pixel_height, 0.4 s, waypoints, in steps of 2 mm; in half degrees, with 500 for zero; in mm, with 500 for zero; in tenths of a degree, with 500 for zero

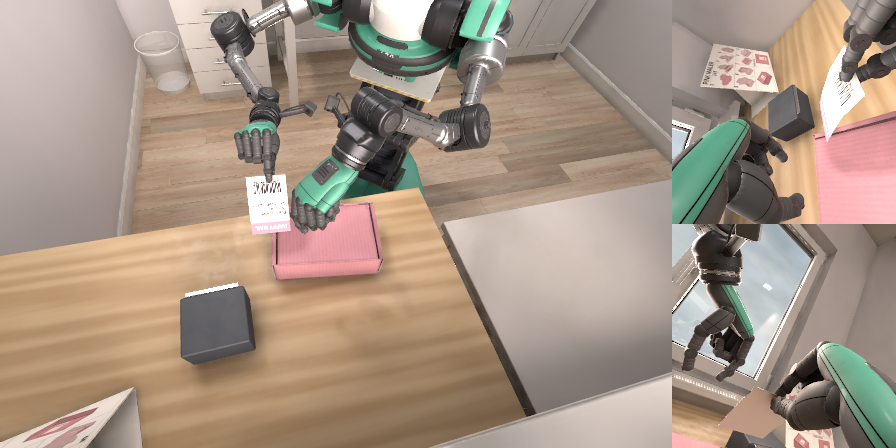R -107 506 426, 11 45 -89, -9 -88 -46, 0, tips 17 43 124, 18 53 125, 6 45 63, -10 43 56, -22 42 51. L -7 516 331, 7 98 -18, 86 3 51, 25, tips 15 -19 124, 15 -74 125, 6 -44 74, -10 -40 66, -21 -39 60. Base. Camera 1447, 4 84 53, 100 -5 0

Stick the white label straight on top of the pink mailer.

R309188460505498515501t505512495i501486494m500500500r500500500l500500500 L315220471516471507500t500500500i500501500m500500500r500500501l500500501 B500500500
